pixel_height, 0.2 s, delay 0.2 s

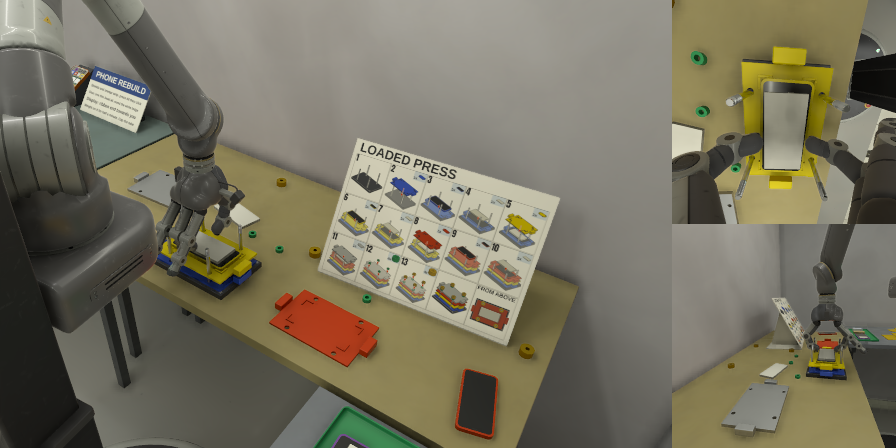R -229 722 922, 0 100 -3, -52 -2 -85, 52, tips 0 -38 160, 30 121 160, 0 37 163, -30 124 158. Base. Camera 794, 4 58 81, 100 -7 0

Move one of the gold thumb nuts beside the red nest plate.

R204233086t500500500i500503497m500500500r500501499 B500500500
